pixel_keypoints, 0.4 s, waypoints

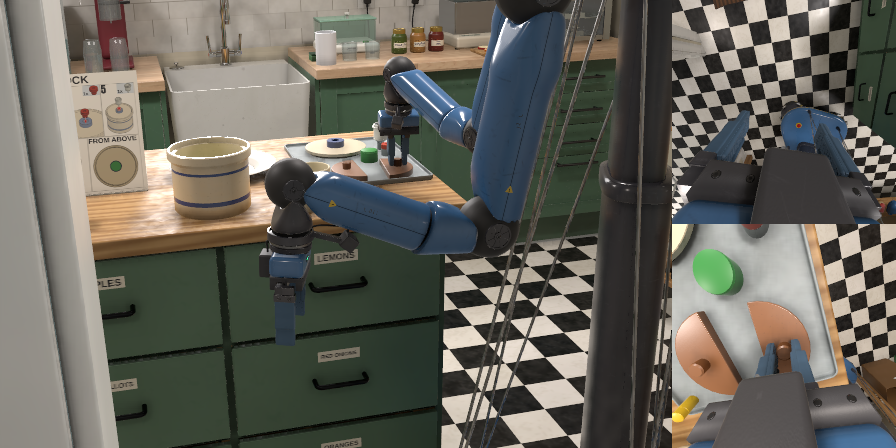R 153 -161 2149, 1 88 47, 100 -5 7, 21. L -70 151 1341, -1 94 34, 10 -34 94, 94. Base. Camera 638, -3 -94 -35

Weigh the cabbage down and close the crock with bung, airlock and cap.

R563323493556390496564390496 L454536500 B500500500
